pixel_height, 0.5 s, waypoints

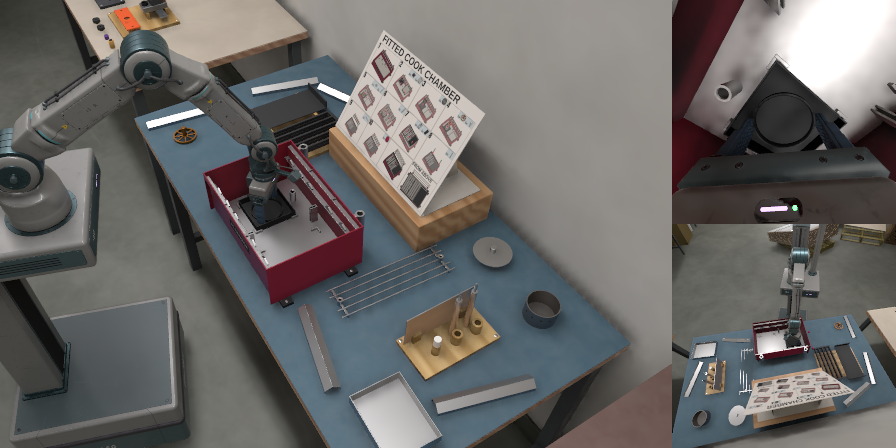R -192 1223 1185, -2 100 0, -26 -1 -97, 88. Base. Camera 1252, 0 74 68, 100 0 0

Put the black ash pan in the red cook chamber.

R266206029500500500515
